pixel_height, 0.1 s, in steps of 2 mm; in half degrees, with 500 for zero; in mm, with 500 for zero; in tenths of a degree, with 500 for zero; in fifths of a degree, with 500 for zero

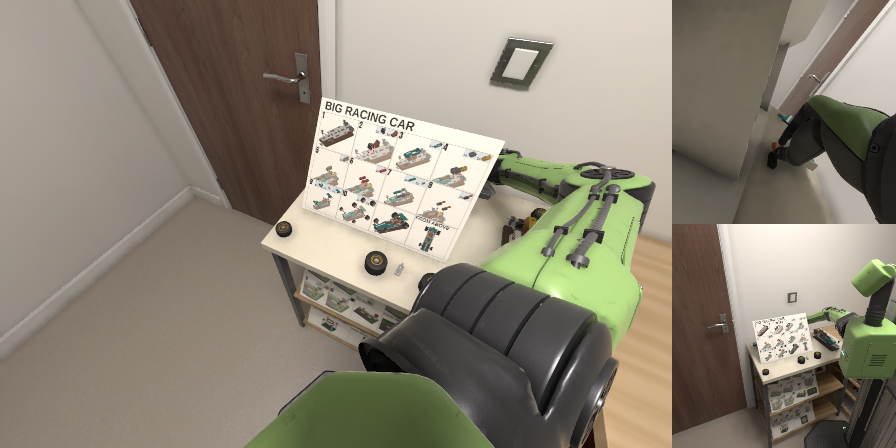R 245 523 567, -45 86 23, -78 -50 38, 0, tips 15 37 124, 16 57 125, 6 44 74, -10 40 66. Base. Head -38 52. Camera 558, 0 79 61, 100 0 0

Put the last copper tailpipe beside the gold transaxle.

R415183016t500500500i500500500m500500500r500500500 B500500500
